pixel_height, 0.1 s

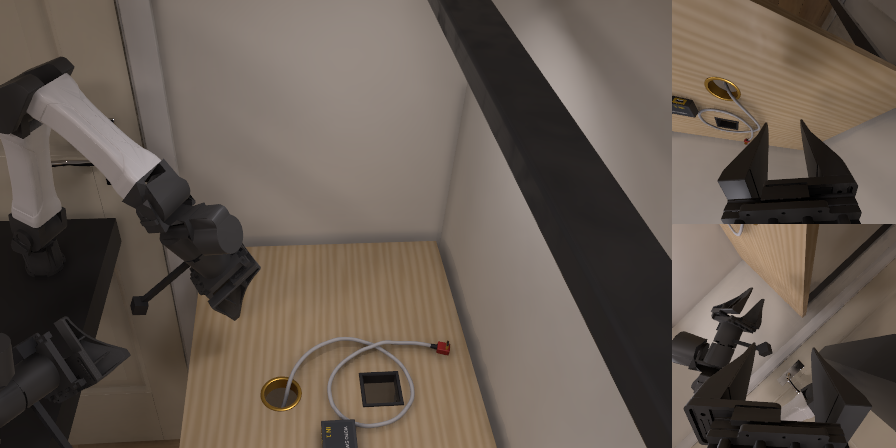R -323 790 606, 42 27 87, -73 66 14, 75. L -163 817 749, 49 85 19, -49 9 86, 43. Camera 919, 2 64 77, 100 -3 0

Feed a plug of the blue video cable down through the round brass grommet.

R107363130 L219290112504513503500
